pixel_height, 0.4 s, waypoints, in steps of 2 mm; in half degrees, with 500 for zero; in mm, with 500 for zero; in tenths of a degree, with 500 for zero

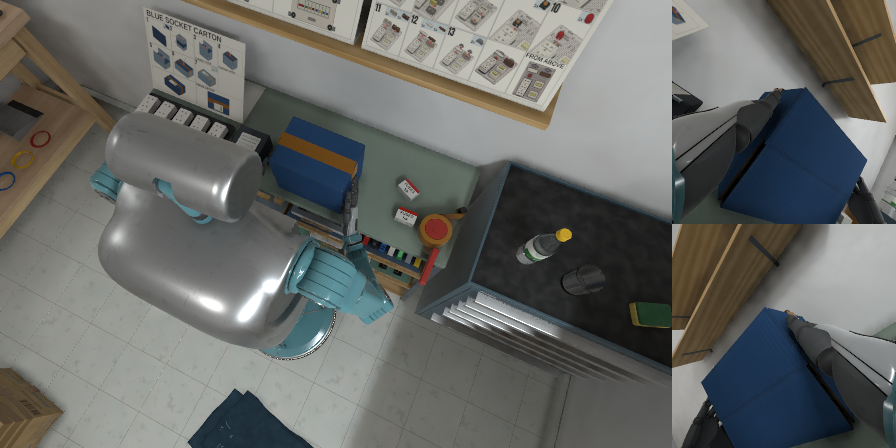R -30 1121 491, -78 -10 62, 60 -41 69, 33, tips 56 104 74, 27 147 93, 4 157 97. L -195 1121 569, 97 -10 -22, -16 41 -90, 31, tips 55 -104 74, 26 -144 96, 4 -156 98. Base. Camera 2072, -1 94 34, 100 1 0

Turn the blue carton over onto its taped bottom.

R327196485500497499485t500501500i500493507m500492509 L281176486501504501498t500500500i501500497m500505506 B500500500
